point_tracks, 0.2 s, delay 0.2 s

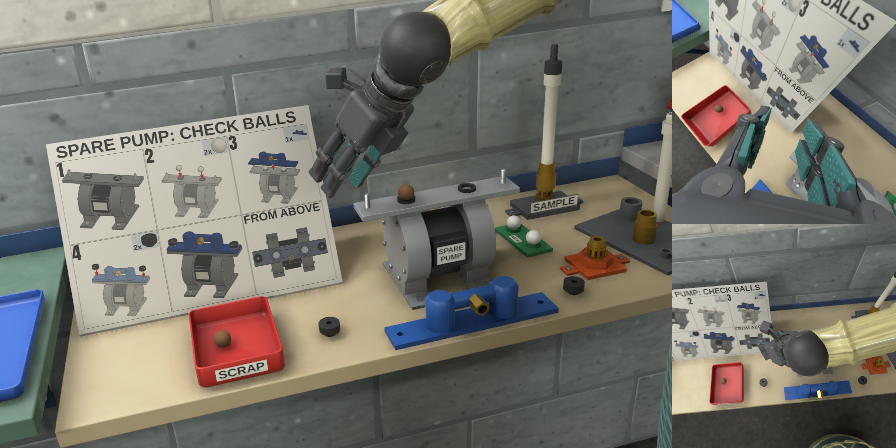R 5 -74 999, -39 59 71, 71 -29 64, 44. Camera 1406, -8 -89 -45
0: (374.8, 112.5, 0.914)
1: (322.6, 176.9, 0.978)
2: (354.3, 165.8, 1.020)

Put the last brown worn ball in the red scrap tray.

0: (429.1, 99.3, 0.937)
1: (377.1, 159.7, 1.012)
2: (409.9, 150.1, 1.047)
